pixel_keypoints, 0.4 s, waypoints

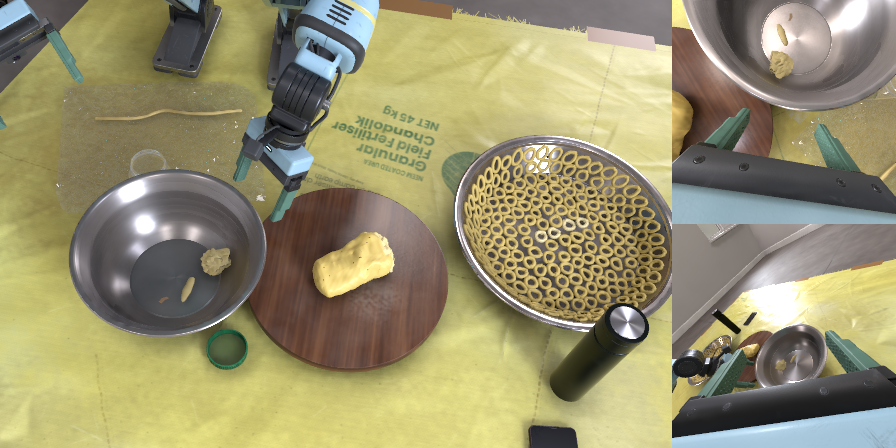R -406 -172 1013, 54 84 -5, -84 53 -10, 110. L -128 -50 1237, -37 70 62, -64 -67 37, 90. Camera 1124, 8 -53 -84

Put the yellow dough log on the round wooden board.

L445375502402426502442491502
